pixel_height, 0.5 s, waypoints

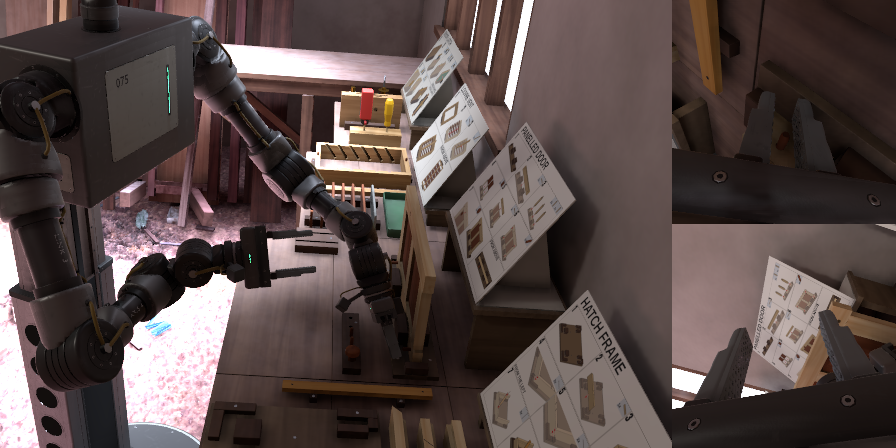R -4 676 1106, 99 -11 13, 15 88 -45, 56. L 201 980 1204, 34 76 -55, 1 58 82, 17. Base. Camera 1015, 3 49 87, 100 -7 0

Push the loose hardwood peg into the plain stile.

R307251339 L401346037501499501501 B500500500
